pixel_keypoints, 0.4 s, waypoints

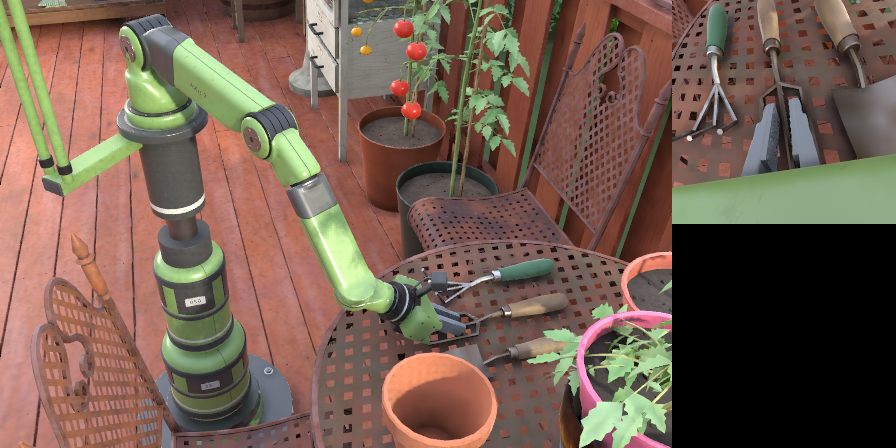R 215 175 1108, 79 33 51, 26 58 -77, 15. Camera 1506, 0 -80 -60

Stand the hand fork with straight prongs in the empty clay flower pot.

R572625503620645498624657508
